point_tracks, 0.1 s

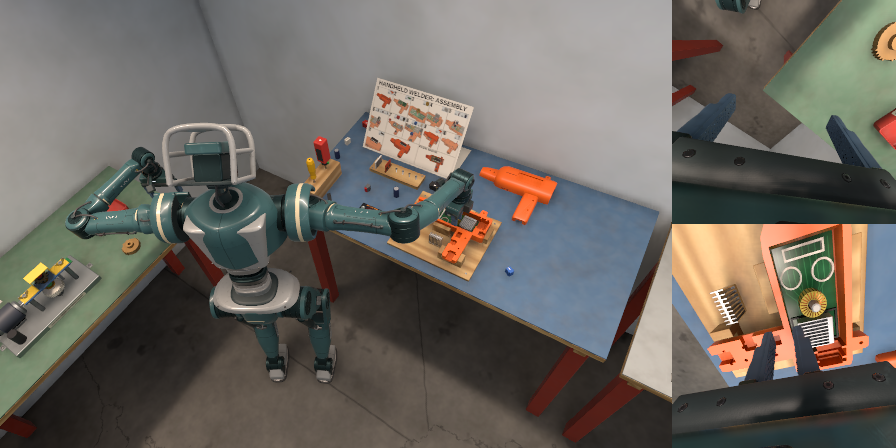R 425 -16 1658, 12 59 80, 58 -69 43, 22. L -658 -114 1837, 12 58 80, -99 1 14, 110. Base. Camera 1471, -12 -59 -80
0: (458.6, 196.6, 1.562)
1: (452.8, 222.5, 1.649)
2: (458.4, 214.2, 1.667)
10: (153.1, 173.1, 1.741)
11: (150.9, 194.1, 1.846)
12: (182.2, 193.3, 1.828)
base: (0.000, 0.000, 0.000)

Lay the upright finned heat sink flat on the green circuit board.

0: (468.5, 194.2, 1.578)
1: (462.4, 220.0, 1.665)
2: (468.0, 211.8, 1.683)
10: (153.1, 173.1, 1.741)
11: (150.9, 194.1, 1.846)
12: (182.1, 193.3, 1.828)
